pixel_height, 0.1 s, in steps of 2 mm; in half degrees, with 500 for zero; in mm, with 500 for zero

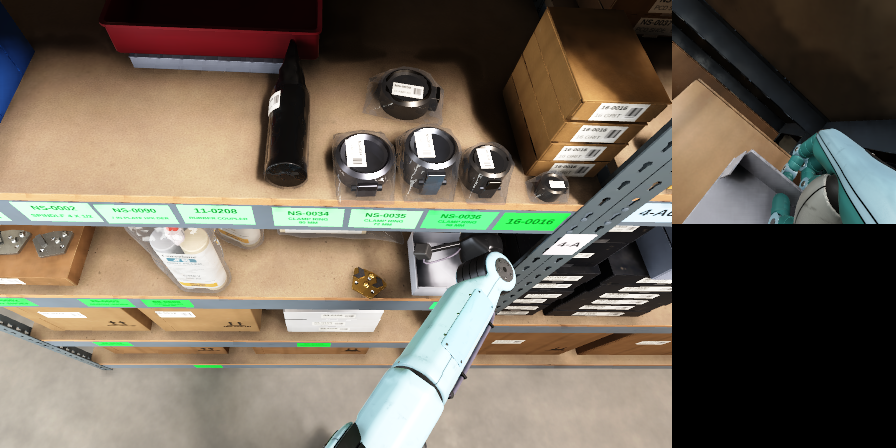R 274 687 492, 5 59 81, -5 -80 59, 0, tips 16 30 107, 20 46 106, 7 45 63, -10 44 56, -22 42 51. Camera 1766, 4 88 47, 100 -5 0

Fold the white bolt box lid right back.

R453173539500500500503t500498500i500503501r500500500l500500500
